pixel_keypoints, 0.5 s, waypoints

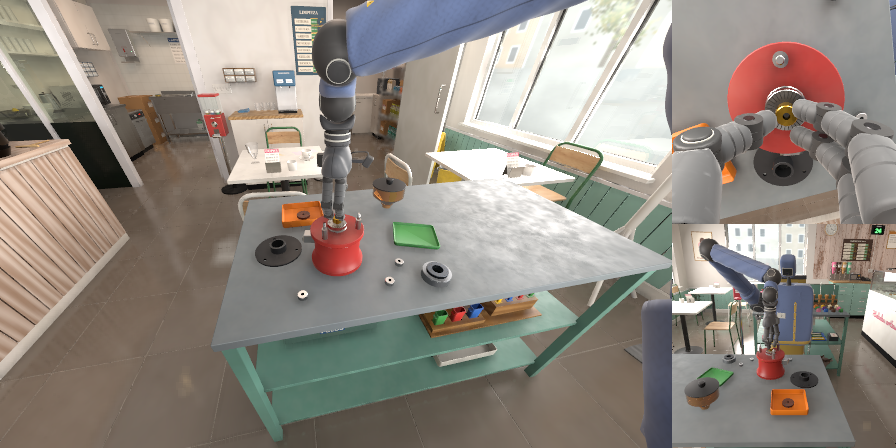R 4 -39 618, 0 82 57, -22 55 -80, 14, tips 0 -19 177, 15 17 178, -15 18 178. Camera 1337, 0 -82 -57

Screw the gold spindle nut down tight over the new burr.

R499415498496474493504481504t500500500i500500500m500500500
